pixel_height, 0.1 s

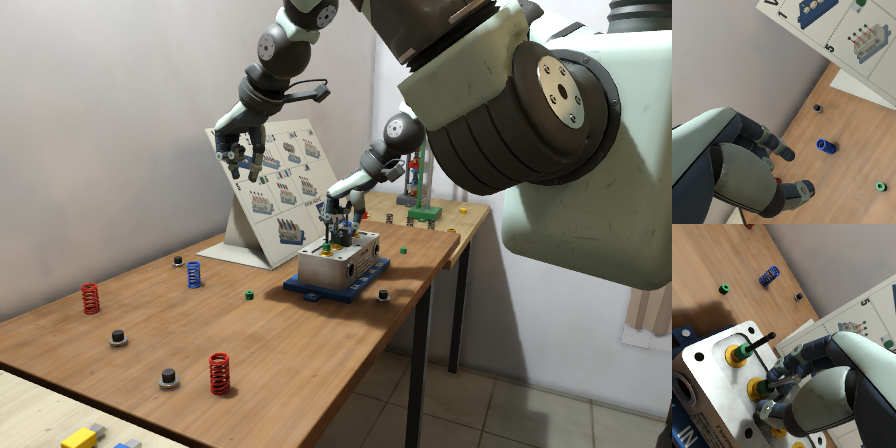R 20 249 838, 0 100 1, -98 0 22, 16, tips 13 25 104, 21 54 105, 5 54 105, -8 34 56. L -139 133 740, 1 100 0, 81 -1 -59, 13, tips 12 -21 104, 13 -57 106, 5 -36 62, -8 -33 55. Base. Camera 350, 1 27 96, 100 -3 0

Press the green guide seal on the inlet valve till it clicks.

R343231096500500500499t500499500i500500500m500500500r500500500 L243172217t500500500i500500500m500500500r500500500 B500500500
